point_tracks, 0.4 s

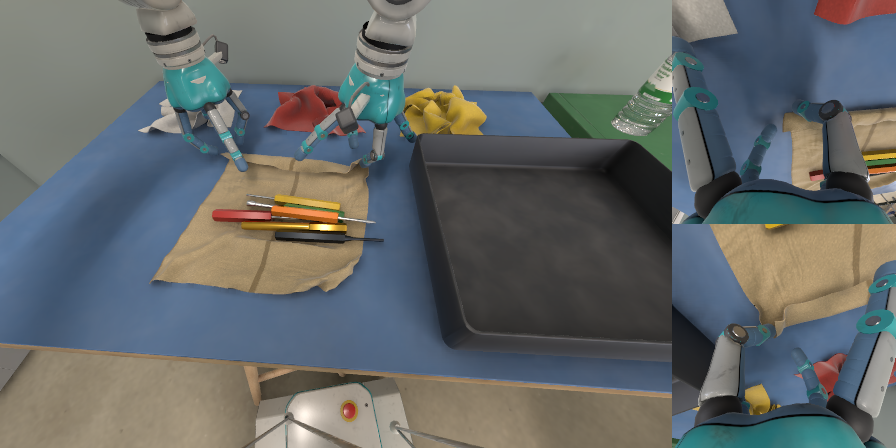R 37 -114 400, -10 53 84, -34 -81 48, 29, tips 0 -21 123, 96 0 108, 0 21 123, -93 0 111. L -187 -137 433, 9 61 79, 83 -48 28, 28, tips 0 21 123, 96 0 109, 0 -21 123, -96 0 109. Base. Head -9 52. Camera 278, 0 -62 -79
0: (377.0, 71.0, 0.300)
1: (364.7, 160.9, 0.389)
2: (352.8, 139.9, 0.412)
3: (0.000, -0.021, 0.123)
4: (0.096, 0.000, 0.108)
5: (0.000, 0.021, 0.123)
6: (-0.093, 0.000, 0.111)
10: (185.7, 64.6, 0.339)
11: (238.0, 136.8, 0.440)
12: (210.9, 148.0, 0.427)
13: (0.000, 0.021, 0.123)
14: (0.096, 0.000, 0.109)
15: (0.000, -0.021, 0.123)
16: (-0.096, 0.000, 0.109)
base: (0.000, 0.000, 0.000)
head: (-0.150, 0.902)

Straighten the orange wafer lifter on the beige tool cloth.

0: (372.8, 65.5, 0.319)
1: (361.9, 152.5, 0.408)
2: (350.7, 132.9, 0.431)
4: (0.097, 0.000, 0.108)
6: (-0.096, 0.000, 0.108)
10: (181.2, 54.9, 0.341)
11: (234.3, 129.1, 0.441)
12: (207.4, 139.9, 0.428)
